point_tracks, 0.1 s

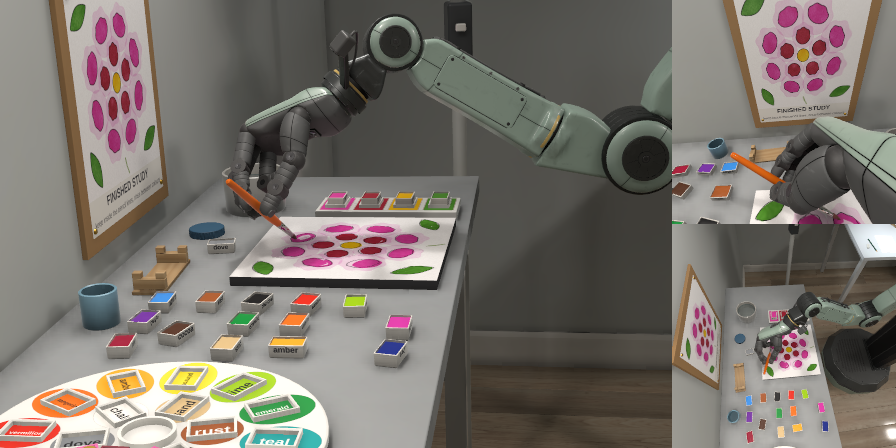R -94 -27 1271, -21 92 -32, -88 -4 47, 6, tips 20 42 149, 31 66 150, 8 68 150, -14 52 68. Camera 425, -5 -96 -29
0: (280.7, 114.1, 1.309)
1: (267.4, 201.2, 1.265)
2: (249.7, 200.6, 1.277)
3: (0.020, 0.042, 0.149)
4: (0.031, 0.066, 0.150)
5: (0.008, 0.068, 0.150)
6: (-0.014, 0.052, 0.068)

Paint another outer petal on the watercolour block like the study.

0: (285.6, 112.5, 1.320)
1: (270.4, 198.6, 1.276)
2: (256.7, 198.2, 1.286)
3: (0.023, 0.061, 0.143)
4: (0.029, 0.055, 0.146)
5: (0.008, 0.063, 0.148)
6: (-0.013, 0.052, 0.068)
